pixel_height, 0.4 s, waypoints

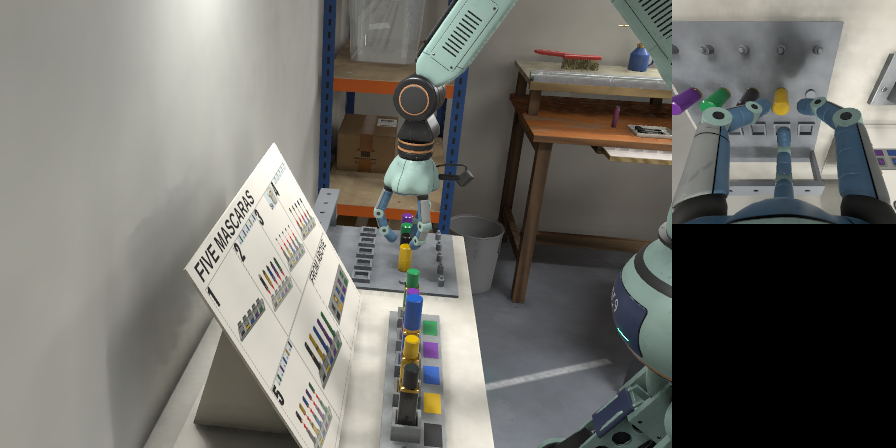R 146 489 1058, 0 100 0, -59 0 -80, 35, tips 0 -26 147, 22 13 147, -22 13 146. Base. Camera 559, 2 41 91, 100 -4 0

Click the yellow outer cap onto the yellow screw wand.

R407238063501500500501t500500500i500500500m500500500 B500500500
